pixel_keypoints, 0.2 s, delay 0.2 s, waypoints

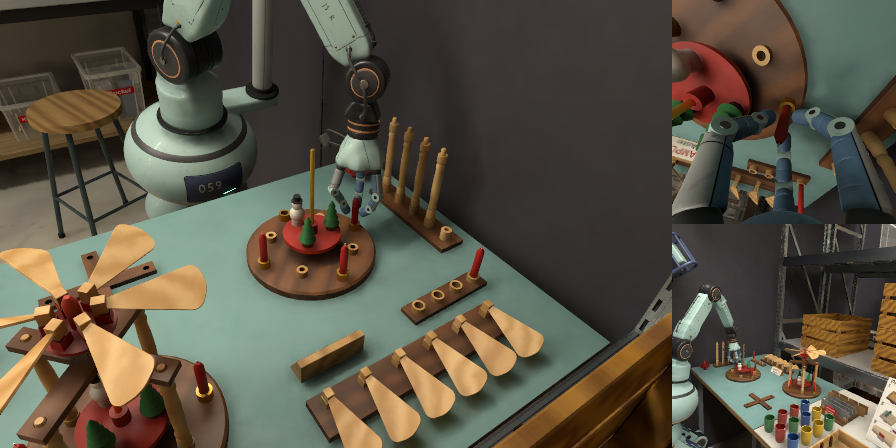R 40 -35 948, -6 87 49, 94 -12 33, 23, tips 0 -19 146, 17 10 147, -17 10 147. Base. Camera 1432, 4 -78 -62

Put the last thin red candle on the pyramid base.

R526356467509447469531443472t500498500i502501500m498501500 B499500500
